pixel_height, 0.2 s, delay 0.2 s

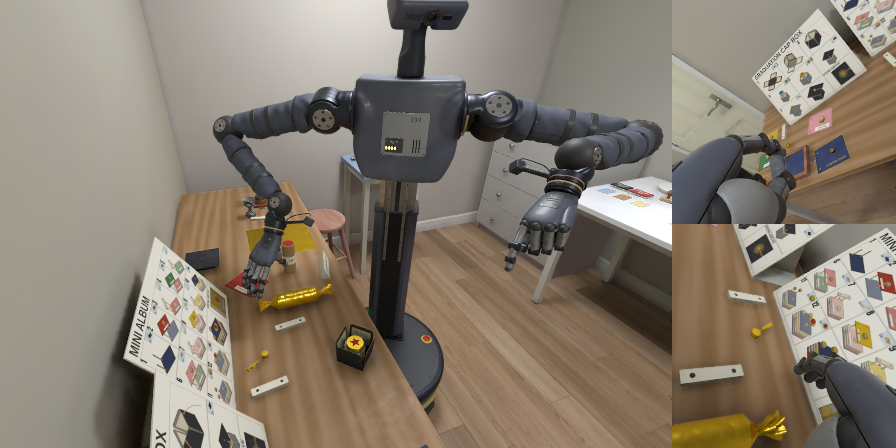R -186 617 757, 1 100 0, -35 0 -93, 96, tips 15 -29 114, 21 123 113, 4 124 114, -12 124 111, -29 120 89. L 377 378 521, 0 97 -24, 77 16 62, 0, tips 33 -78 95, 29 -110 121, 5 -40 64, -9 -38 59, -21 -38 54. Base. Camera 711, 0 49 87, 100 0 0

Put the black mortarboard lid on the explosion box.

R250268089500527501500t500499499i500500500m500500500r500500500l500500500 L530260333i500499500m500500500r500500500l499500500
